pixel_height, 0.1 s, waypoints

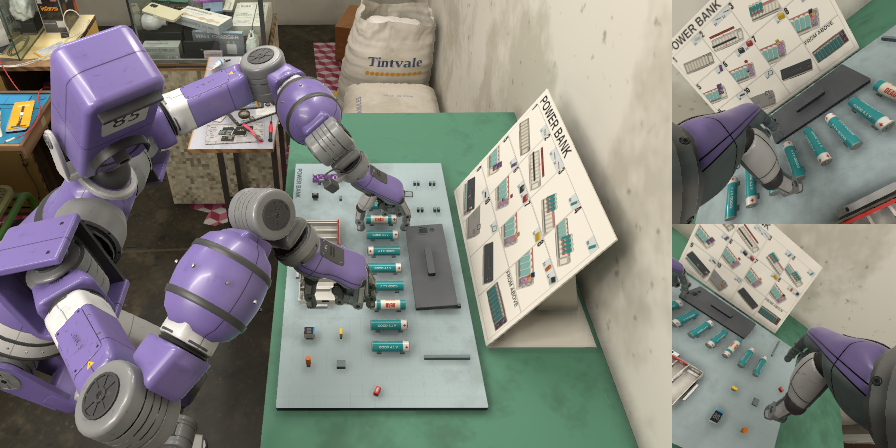R 2 749 632, 0 100 -1, 100 0 0, 51, tips 15 2 124, 15 92 126, 6 44 75, -10 41 66. L 87 866 927, 0 100 0, -100 0 0, 47, tips 15 -4 125, 15 -89 125, 6 -44 74, -10 -40 66. Base. Camera 911, -1 68 73, 100 1 0

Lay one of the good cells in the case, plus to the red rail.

R340301161t500500501i500500500m500500500r500500500 L382228036500499499501t500501499i500500500m500500500r500500500 B500499500
